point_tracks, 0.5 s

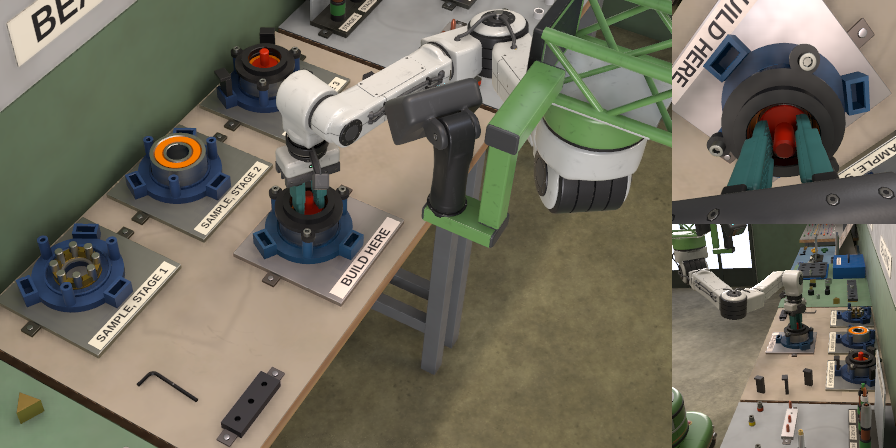R -47 -38 1794, -1 68 73, -90 31 -30, 26. Base. Camera 1364, 0 -68 -73
0: (306.6, 148.7, 1.706)
1: (319.7, 196.5, 1.801)
2: (295.1, 204.7, 1.788)
base: (0.000, 0.000, 0.000)

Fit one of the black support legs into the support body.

0: (313.1, 116.7, 1.682)
1: (325.9, 166.7, 1.777)
2: (301.3, 175.2, 1.763)
